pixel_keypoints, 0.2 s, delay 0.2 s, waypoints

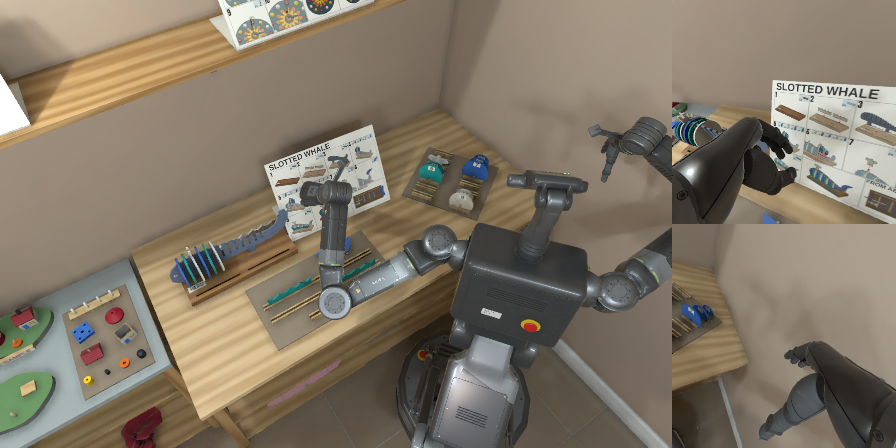R 766 -171 1313, 5 61 79, 37 -74 56, 96, tips 15 -12 123, 21 106 124, 4 106 125, -13 107 122, -28 104 102. L -58 -92 1517, 17 20 96, 93 29 -22, 19, tips 15 -30 124, 24 -64 126, 7 -64 126, -10 -40 66, -22 -40 59. Base. Camera 1360, -4 -62 -79

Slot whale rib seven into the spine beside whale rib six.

R785360500765430500767389500t500500500 L507418528522442518511433525t500500500m500499500r500500500l500500499 B500500500
